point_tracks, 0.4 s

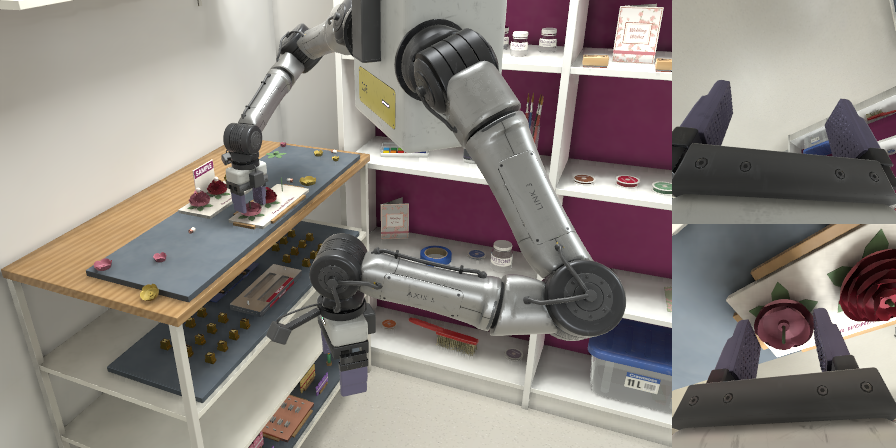R -222 -54 1651, 4 90 44, 67 -35 65, 55. L 12 214 980, 4 89 45, -27 -42 87, 94. Base. Camera 742, -4 -89 -45
0: (244.1, 158.0, 1.597)
1: (237.6, 206.7, 1.626)
2: (259.6, 197.1, 1.675)
10: (339.9, 297.0, 0.927)
11: (332.8, 341.4, 1.030)
12: (353.5, 387.2, 0.931)
base: (0.000, 0.000, 0.000)

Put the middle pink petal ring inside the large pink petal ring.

0: (233.2, 150.0, 1.571)
1: (227.5, 199.1, 1.603)
2: (248.5, 190.6, 1.646)
